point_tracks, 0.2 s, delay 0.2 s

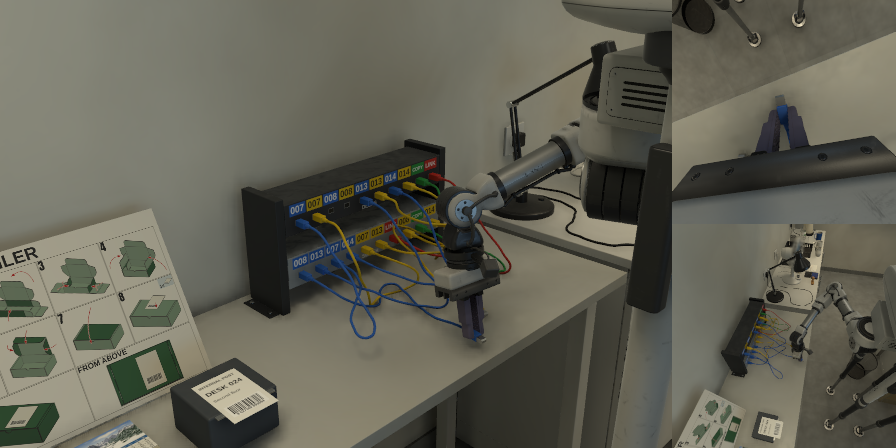R 243 187 1274, 15 97 21, -84 24 -50, 13. Camera 1457, -3 -93 -38
0: (464.4, 263.8, 1.248)
1: (478.7, 325.5, 1.282)
2: (464.9, 331.2, 1.266)

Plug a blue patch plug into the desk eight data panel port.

0: (450.3, 210.9, 1.226)
1: (462.8, 275.6, 1.258)
2: (454.8, 279.0, 1.247)
